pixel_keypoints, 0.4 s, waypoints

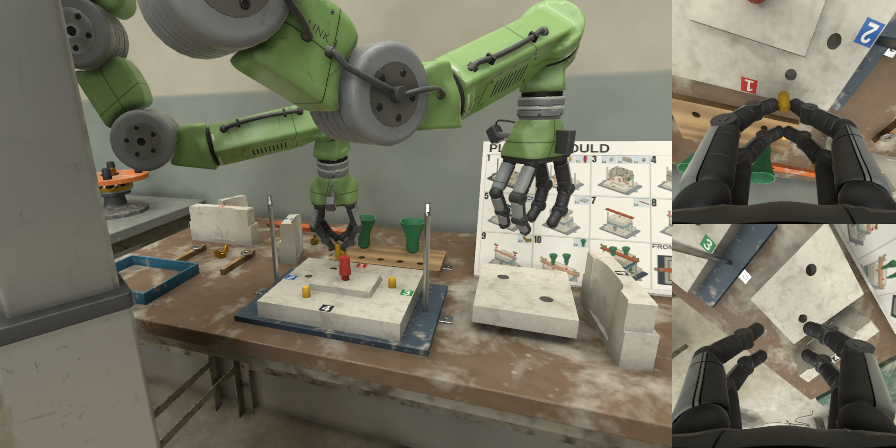R 293 -7 629, 4 96 29, 89 -17 43, 43, tips 18 -30 147, 18 30 146, -18 29 147, -18 -29 147. L 5 34 855, 6 87 48, -99 0 12, 10, tips 18 12 146, 18 -13 146, -18 -6 146, -18 6 146. Base. Camera 371, -4 -96 -29

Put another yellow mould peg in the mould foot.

R698372501677496502703486499t500500500i500500500m500500500r500500500 L493450480491531480501531481t500494498i500508497m500507497r500493497 B500500500
